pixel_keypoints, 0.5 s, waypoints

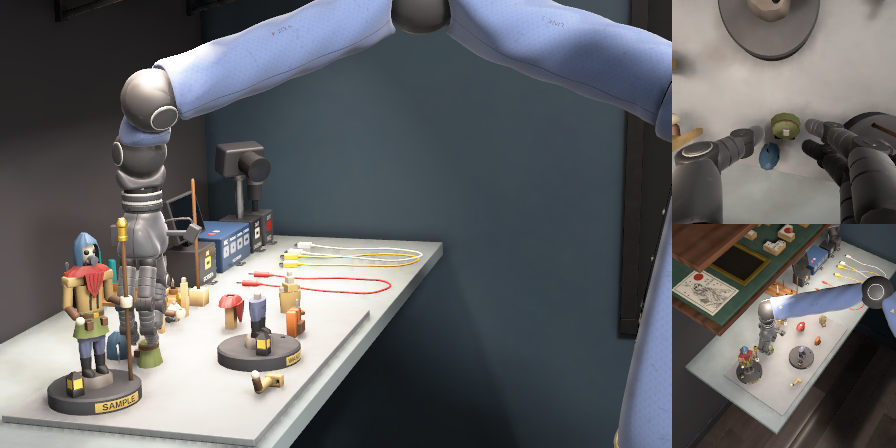R -284 152 1655, 2 98 20, -11 20 -97, 50, tips 0 -37 176, 15 36 178, -15 35 178. Base. Camera 548, -2 -98 -20

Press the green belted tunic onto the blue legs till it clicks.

R310554503321656504308679501t500500500i500500500m500500500 B500500500
